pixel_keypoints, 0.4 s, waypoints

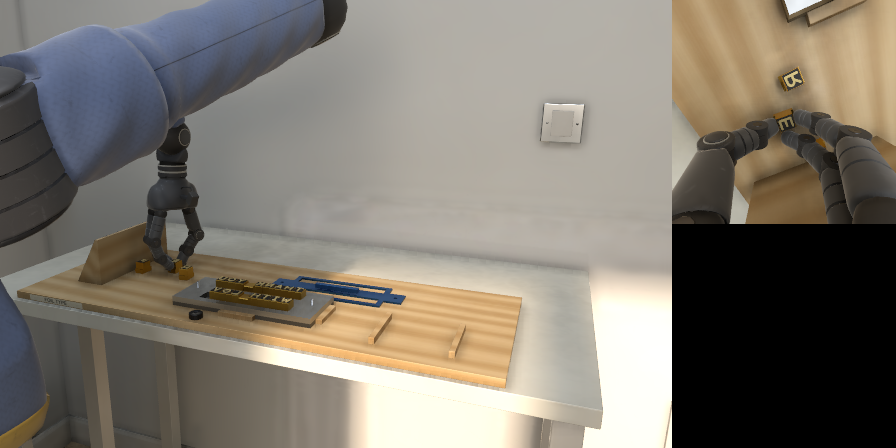R -353 74 1285, -3 98 20, -72 11 -68, 9, tips 0 -18 176, 15 20 178, -15 7 177. Base. Camera 447, 1 -97 -26

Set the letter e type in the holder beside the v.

R340448475345530472337532476t500503499i500497499m500500500 B500500500
